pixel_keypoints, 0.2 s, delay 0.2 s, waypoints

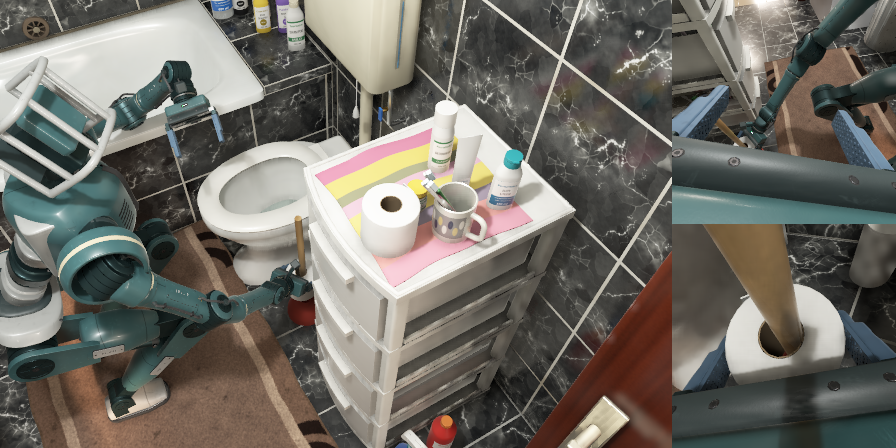R -111 165 1951, 39 -19 90, 88 37 -30, 100. L -357 -205 1547, 31 94 -12, -94 32 7, 110. Camera 1844, -1 -62 -78

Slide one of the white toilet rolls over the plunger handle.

R450591504450564504483587502 L351319500
